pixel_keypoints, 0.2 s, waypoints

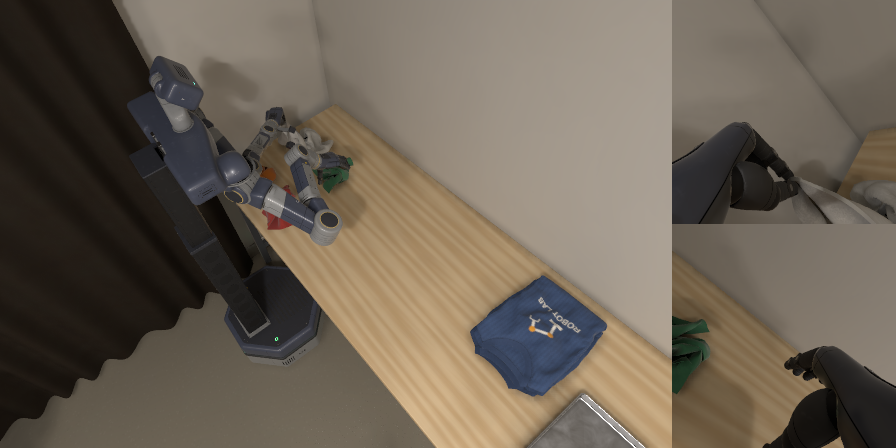R -17 -200 1729, 20 55 81, 77 -60 21, 96, tips 15 -12 123, 21 106 124, 4 107 125, -13 107 121, -28 104 102. L -241 -476 2020, 16 1 99, 1 100 -1, 0, tips 15 -39 126, 16 -54 126, 7 -45 63, -10 -43 56, -22 -42 51. Base. Camera 1516, -13 -59 -80

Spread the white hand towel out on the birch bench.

R488392500484435501505411499t500500500i500500500m500500500r500500500l500500500 L437326488446338489446332488t501484495i503516494m500501501r500500500l501500500 B500500500
